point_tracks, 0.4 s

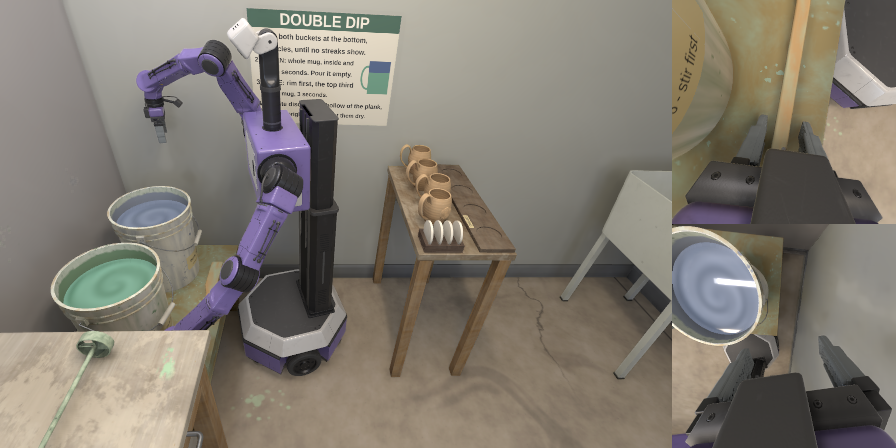R -714 -367 1532, -5 80 60, -32 -58 75, 94. L -525 457 1362, -8 42 90, 100 0 8, 46. Base. Camera 1629, 5 -80 -60
0: (154.8, 105.0, 1.461)
1: (161.3, 139.5, 1.490)
2: (162.1, 128.4, 1.575)
10: (182.0, 343.8, 1.253)
11: (200.9, 347.6, 1.365)
12: (182.3, 348.1, 1.359)
base: (0.000, 0.000, 0.000)

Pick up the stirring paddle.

0: (154.8, 105.0, 1.461)
1: (161.2, 139.5, 1.490)
2: (162.1, 128.5, 1.575)
10: (182.4, 344.0, 1.257)
11: (201.1, 348.0, 1.368)
12: (182.6, 348.4, 1.363)
